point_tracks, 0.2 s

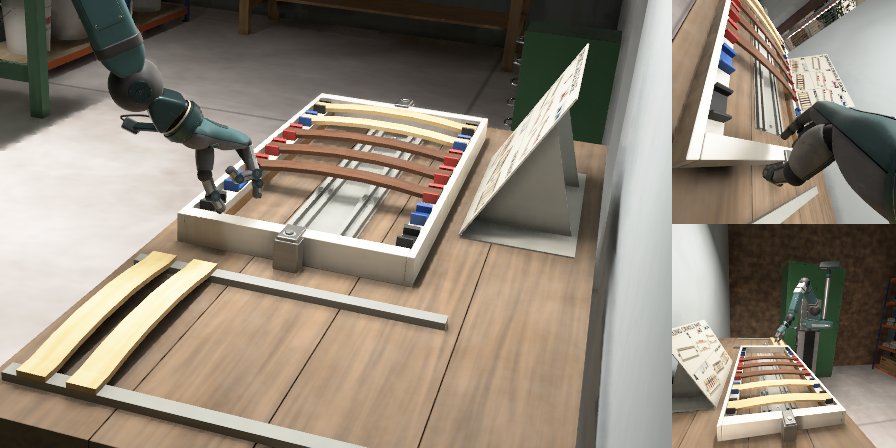R -149 -41 1455, 23 93 27, 79 -34 50, 32, tips 15 14 124, 15 79 125, 6 43 74. Base. Camera 649, 7 -91 -40
0: (216.1, 120.1, 1.423)
1: (222.7, 201.7, 1.441)
2: (251.5, 190.4, 1.468)
3: (0.015, 0.014, 0.124)
4: (0.015, 0.079, 0.125)
5: (0.006, 0.043, 0.074)
base: (0.000, 0.000, 0.000)

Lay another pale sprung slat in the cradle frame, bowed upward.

0: (197.2, 130.0, 1.373)
1: (196.8, 213.7, 1.399)
2: (229.9, 204.3, 1.419)
5: (0.007, 0.043, 0.074)
